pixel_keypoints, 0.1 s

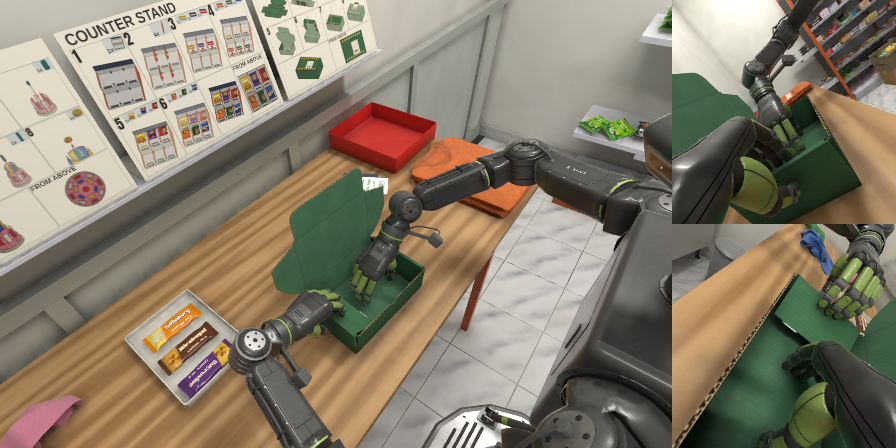R 106 161 973, 4 72 70, -70 52 -49, 80, tips 14 0 124, 21 94 125, 4 95 125, -13 95 122, -28 96 107. L -6 211 852, 40 34 85, -55 83 -8, 26, tips 15 -27 125, 21 -68 126, 4 -69 126, -12 -67 122, -28 -69 109. Base. Camera 816, -6 -72 -70

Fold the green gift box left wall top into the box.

R544552511553583506532614515t499508501i500500500m500495501r500499500 L476626521491658514501636518t500501500i500502499m500502500r500500500l500500500 B500500500
